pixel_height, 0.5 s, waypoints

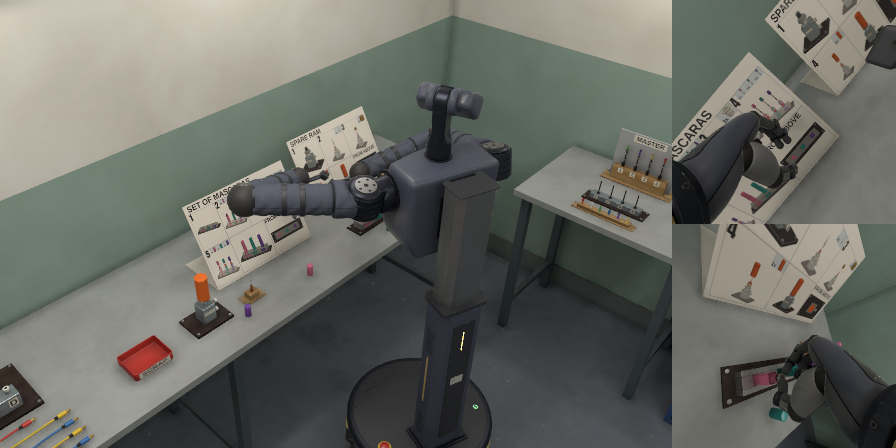R 109 1397 2037, 24 97 -2, -6 4 100, 2, tips 18 33 107, 19 55 108, 6 45 67, -10 41 59, -22 40 53. L -150 1324 1889, 1 100 0, 45 0 -89, 31, tips 15 -24 125, 24 -70 125, 7 -70 125, -10 -41 66, -22 -39 60. Base. Camera 1494, 0 59 81, 100 0 0

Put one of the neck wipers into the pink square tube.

R363204095500500507499t500501499i500497498m500500500r500500500l500500500 L290211169501500500500t499500500i500500500m500500500r500500499l500500500 B500500500
